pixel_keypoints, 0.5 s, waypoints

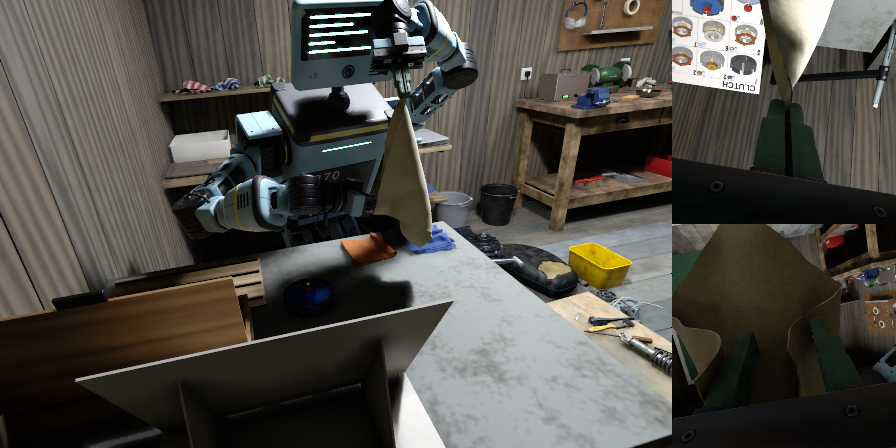R 112 -51 932, 85 4 52, -48 -33 81, 42. L 141 -276 825, 8 94 -34, 100 -8 2, 2. Base. Camera 558, -7 -91 -42

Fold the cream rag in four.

R509464494557471512539462507 L559233500570300500562301500 B500500500
